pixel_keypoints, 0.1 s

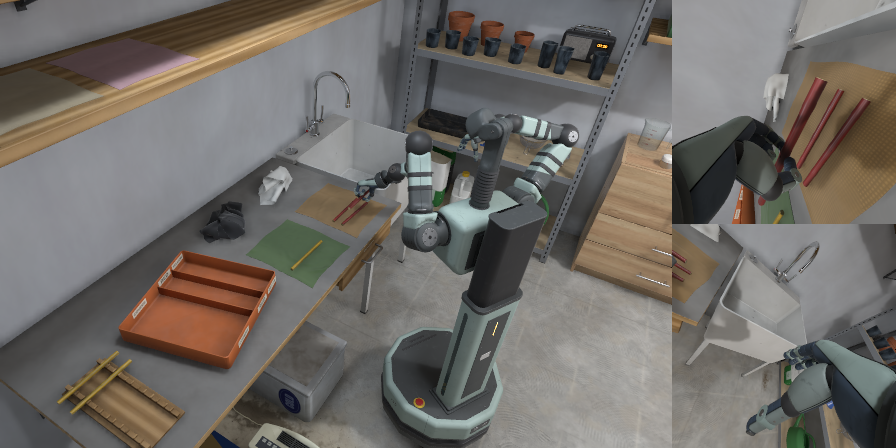R 529 -280 1880, -4 78 62, -47 -57 68, 81, tips 13 -10 103, 18 89 104, 3 90 105, -11 90 102. L 98 -99 1900, -35 84 41, 82 48 -29, 2, tips 15 -27 90, 16 -47 91, 6 -37 57, -8 -35 51. Base. Camera 2039, 3 -78 -62

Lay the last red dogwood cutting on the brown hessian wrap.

R637354500638403500622386500 L534429506523469507522467505t500498500i501502499m500500500r500500500
